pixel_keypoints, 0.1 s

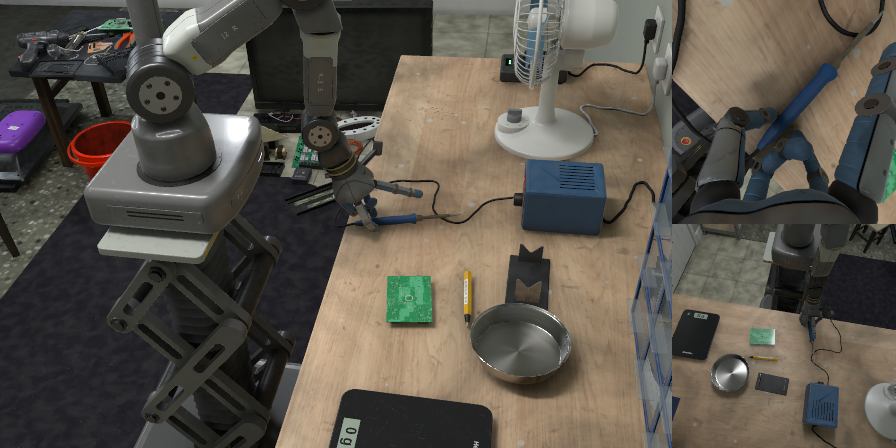R 71 -9 1426, 44 70 57, 2 62 -78, 27, tips 0 -20 123, 100 0 104, 0 20 123, 17 0 79. Camera 902, -7 -78 -62

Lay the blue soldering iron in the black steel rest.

R509426502535482504537508501t500500500i500500500m500501500r500500501
